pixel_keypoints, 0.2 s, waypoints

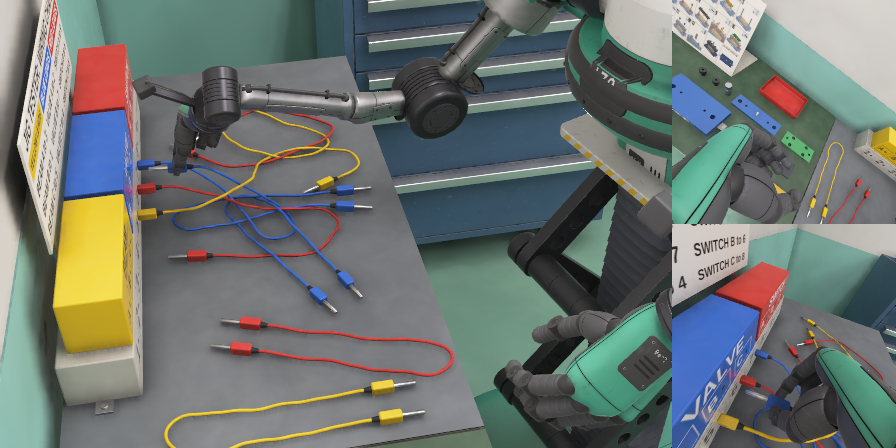R -245 -96 1451, -33 76 57, -11 -63 77, 2, tips 16 34 124, 17 57 125, 7 45 62, -10 43 56, -22 42 51. L 178 117 838, -45 3 89, 55 -78 30, 25, tips 15 -26 124, 21 -67 126, 4 -67 125, -12 -68 122, -27 -69 109. Base. Camera 939, -3 -78 -62

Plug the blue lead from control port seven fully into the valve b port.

R357312499339413500339404498t503516495i502484494m500500500r500500500l501499500 L792715500708659501682727499m500500500r500500500l500500500 B500500500
